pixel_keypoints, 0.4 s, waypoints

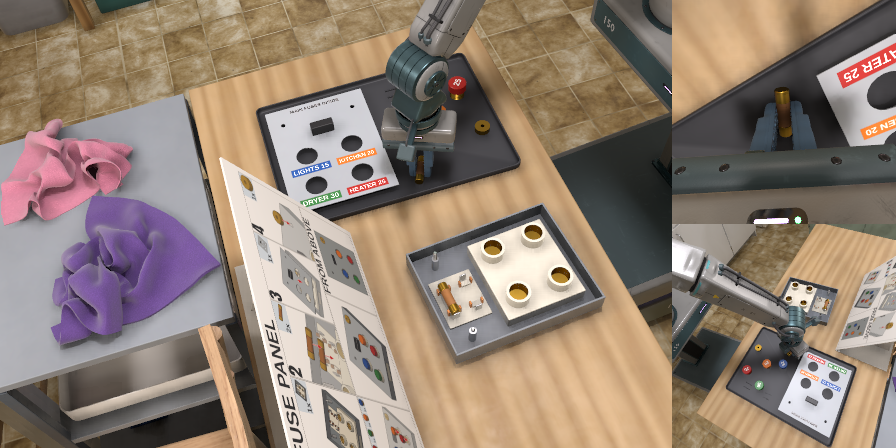R 141 -93 1231, 12 55 82, -98 -8 19, 13. Camera 999, -11 -55 -83

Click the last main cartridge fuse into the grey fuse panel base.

R580329484589404486576403484
